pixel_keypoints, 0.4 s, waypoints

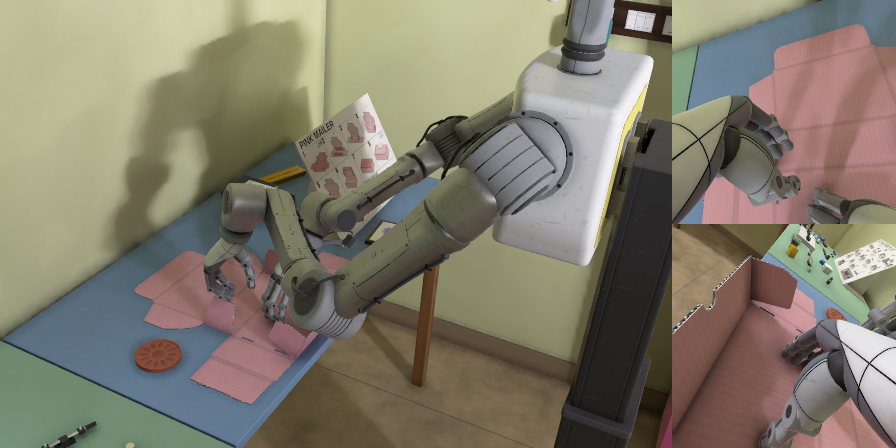R -97 191 1711, -5 86 51, -62 37 -69, 95, tips 9 -6 134, 25 106 136, 7 105 134, -11 108 131. L -209 134 1636, 37 76 53, 93 -27 -25, 32, tips 15 -27 134, 25 -75 136, 6 -75 135, -11 -75 131. Base. Camera 1051, 3 -86 -51

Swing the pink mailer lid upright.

R457567504474613503443648508t500501500i499500500m500501502r500500500 L379518499412584490390586498t499502500i499498499m500498500r500498500 B500501500
